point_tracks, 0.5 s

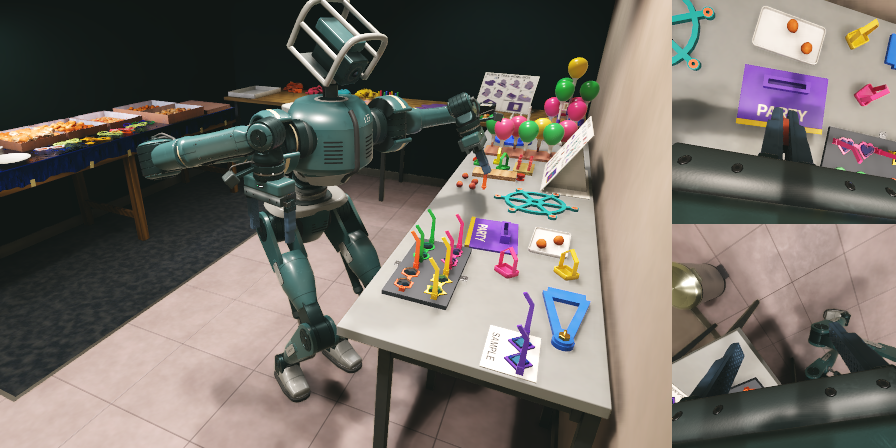R -139 12 989, -1 91 42, -76 -27 58, 100. L 455 -165 1382, 44 88 19, -41 38 -83, 5. Base. Camera 1349, 1 -91 -42
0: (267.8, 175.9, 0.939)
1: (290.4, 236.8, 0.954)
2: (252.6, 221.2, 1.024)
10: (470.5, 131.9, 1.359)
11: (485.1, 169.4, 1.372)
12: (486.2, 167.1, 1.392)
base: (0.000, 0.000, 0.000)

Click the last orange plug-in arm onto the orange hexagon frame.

0: (267.6, 176.0, 0.938)
1: (290.3, 236.8, 0.954)
2: (252.5, 221.3, 1.024)
10: (451.6, 140.0, 1.270)
11: (467.4, 180.0, 1.284)
12: (468.6, 177.9, 1.301)
